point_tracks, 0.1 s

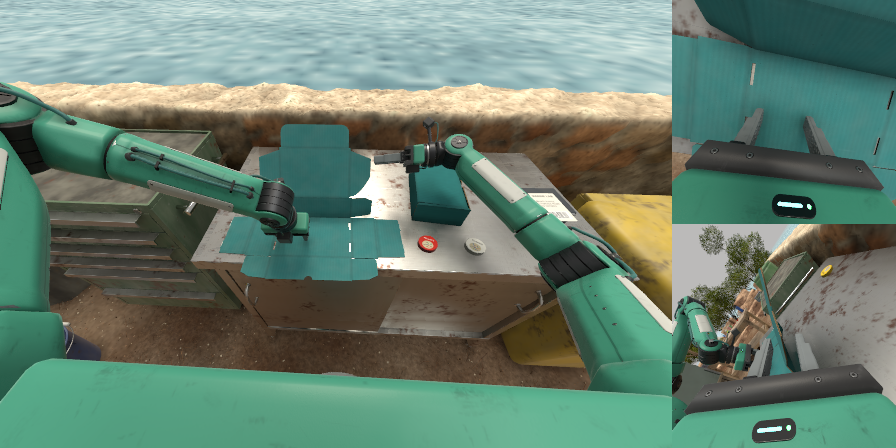R 125 -188 662, -97 4 24, 23 -17 96, 34. L -123 35 648, 1 36 93, 100 2 -2, 60. Base. Head 3 49. Camera 1436, 0 -66 -76
0: (420.4, 154.9, 0.634)
1: (376.9, 158.3, 0.636)
2: (377.8, 160.2, 0.688)
10: (283.3, 219.6, 0.537)
11: (306.4, 235.5, 0.648)
12: (278.9, 235.0, 0.649)
base: (0.000, 0.000, 0.000)
head: (0.051, 0.851)

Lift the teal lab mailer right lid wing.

0: (424.8, 154.3, 0.625)
1: (380.0, 159.9, 0.646)
2: (383.0, 162.2, 0.693)
10: (284.9, 209.3, 0.552)
11: (306.9, 231.4, 0.657)
12: (279.8, 231.0, 0.658)
